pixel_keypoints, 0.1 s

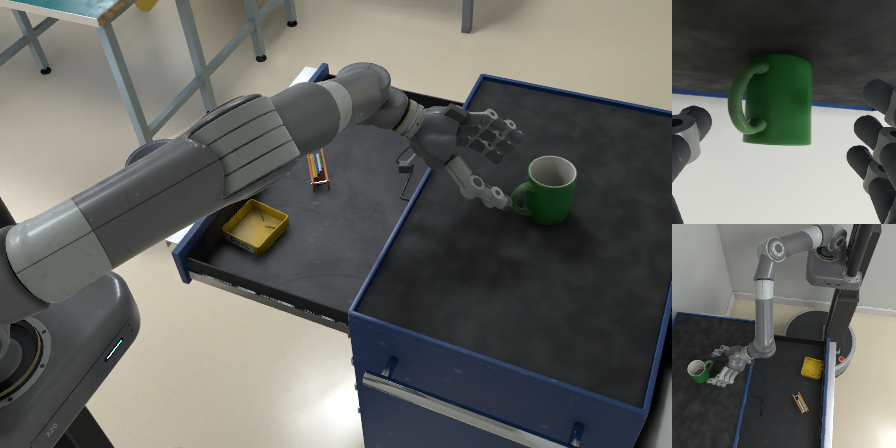R 283 -90 1241, 86 43 25, 18 -74 65, 114, tips 0 -70 176, 30 68 178, 0 68 178, -30 68 179. Camera 1062, -9 -68 -73

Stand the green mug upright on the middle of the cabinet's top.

R589356492645449490649366493t500500500i500500500m500500500r500500500
